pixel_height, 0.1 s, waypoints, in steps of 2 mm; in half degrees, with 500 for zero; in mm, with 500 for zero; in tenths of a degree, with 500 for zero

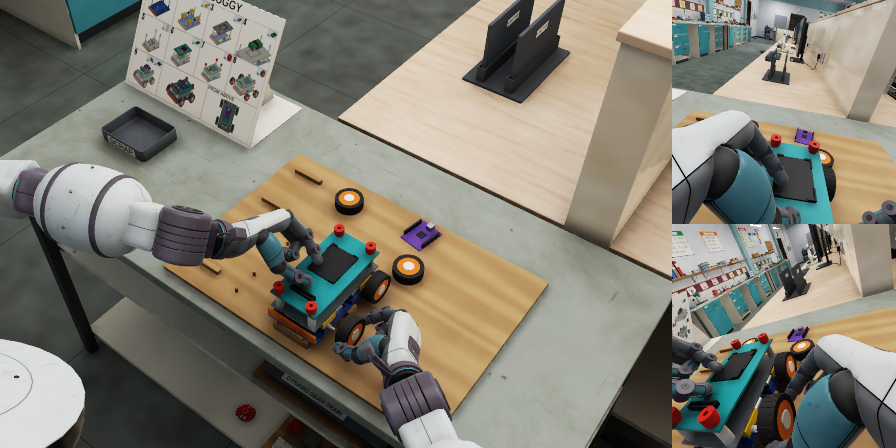R 30 1068 757, -63 60 49, 62 1 79, 33, tips 21 21 153, 21 94 154, 9 55 79. L -52 1018 864, 63 75 -19, -32 3 -95, 15, tips 22 -33 153, 23 -83 155, 9 -54 93. Base. Camera 1905, 0 72 69, 100 0 0

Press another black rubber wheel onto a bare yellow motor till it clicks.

R348335409501500503485t503536491i505464490m500500500 L308271436498501503506t500500501i496491501m500500500 B500500500
